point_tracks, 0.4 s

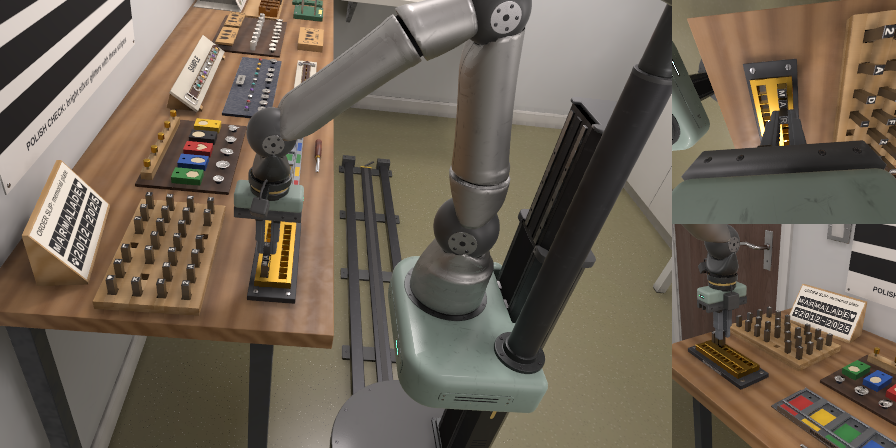R -122 38 957, -11 79 60, -99 -9 -7, 11. Base. Camera 687, 11 -79 -60
0: (268.7, 188.4, 0.884)
1: (275.0, 245.3, 0.958)
2: (257.5, 243.8, 0.956)
base: (0.000, 0.000, 0.000)

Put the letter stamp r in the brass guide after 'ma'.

0: (268.4, 196.1, 0.894)
1: (277.4, 252.1, 0.967)
2: (254.5, 250.2, 0.965)
